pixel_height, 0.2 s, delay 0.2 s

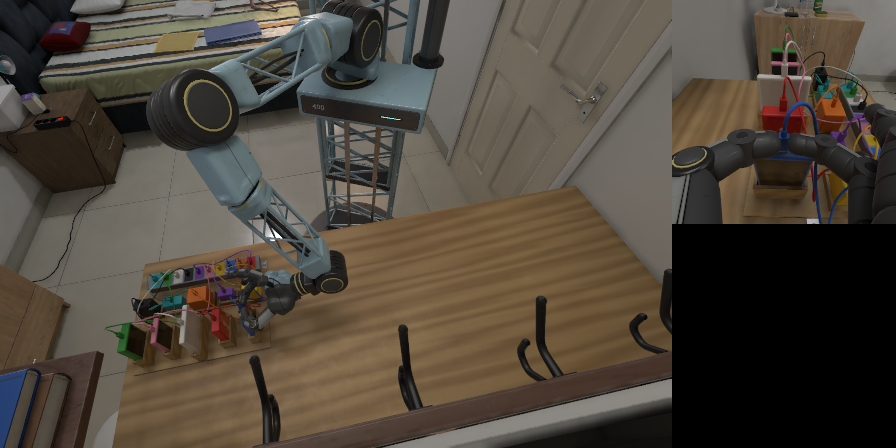R -294 830 323, -90 40 -17, -18 1 98, 5, tips 0 -15 158, 30 93 177, 0 13 160, -30 93 177. Camera 1016, -3 81 58, 100 4 0

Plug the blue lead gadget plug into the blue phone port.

R240308182500500500495t500514491i500501499m500478486r500501499
